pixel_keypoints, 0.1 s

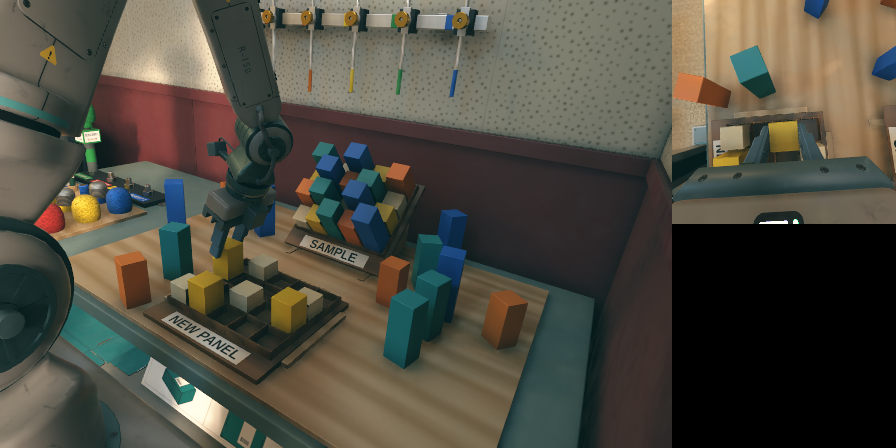R -191 37 714, -39 74 55, 55 -29 78, 37. Base. Camera 408, 7 -92 -38

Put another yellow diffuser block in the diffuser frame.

R409463509382548517400536500 B500500500
